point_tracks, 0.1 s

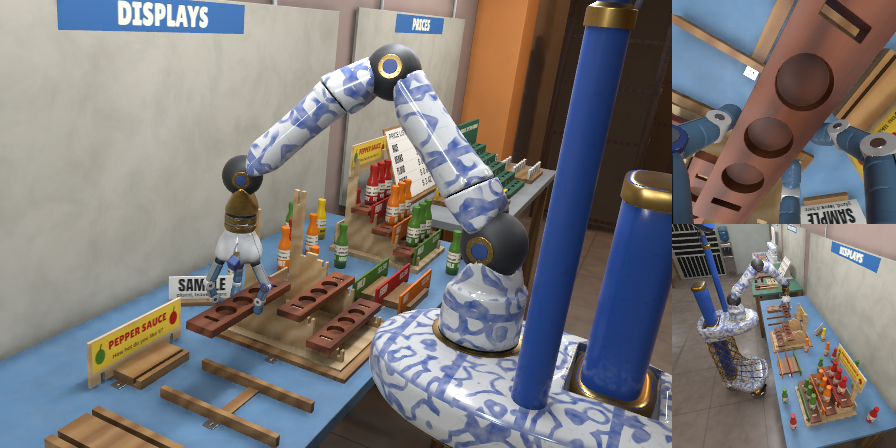R -193 148 1228, -9 94 32, -88 -23 42, 56, tips 0 -49 147, 21 21 144, -21 21 144. Base. Camera 715, 9 -94 -32
0: (238.6, 241.8, 1.189)
1: (251.9, 304.8, 1.212)
2: (220.2, 293.8, 1.244)
3: (0.000, -0.049, 0.147)
4: (0.021, 0.021, 0.144)
5: (-0.021, 0.021, 0.144)
base: (0.000, 0.000, 0.000)

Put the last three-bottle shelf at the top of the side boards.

0: (260.9, 226.4, 1.214)
1: (271.3, 287.5, 1.239)
2: (245.1, 279.3, 1.265)
3: (0.000, -0.041, 0.146)
4: (0.025, 0.018, 0.145)
5: (-0.026, 0.018, 0.145)
